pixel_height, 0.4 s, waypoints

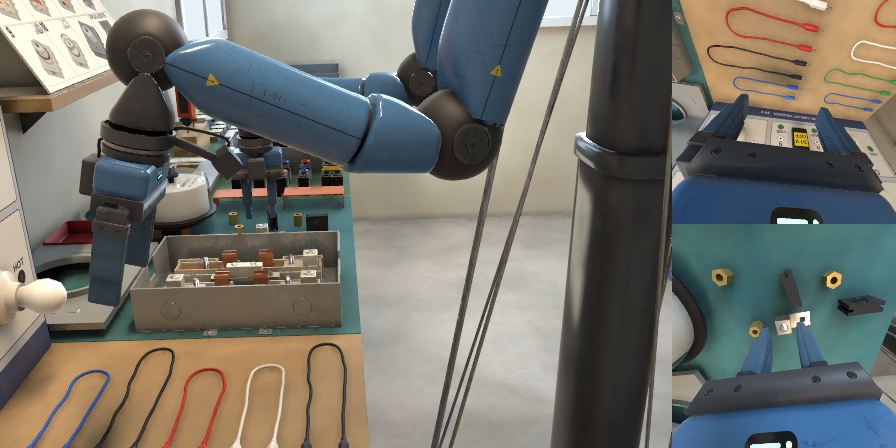R -161 421 1230, 0 100 0, 100 0 7, 36. L -229 273 618, -24 97 -5, 2 -5 -100, 94. Base. Camera 475, -1 35 94, 100 3 0

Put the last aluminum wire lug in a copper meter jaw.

R261226021500500500500 L120271203 B500500500
